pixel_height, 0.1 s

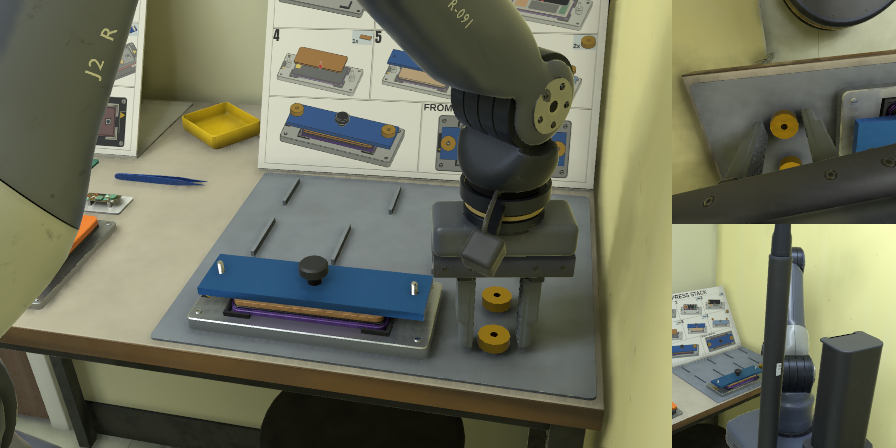R 115 438 517, 0 100 0, -100 0 7, 39. Base. Camera 458, -3 53 85, 100 6 0

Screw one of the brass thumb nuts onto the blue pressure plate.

R493332016500500500500 B500500500
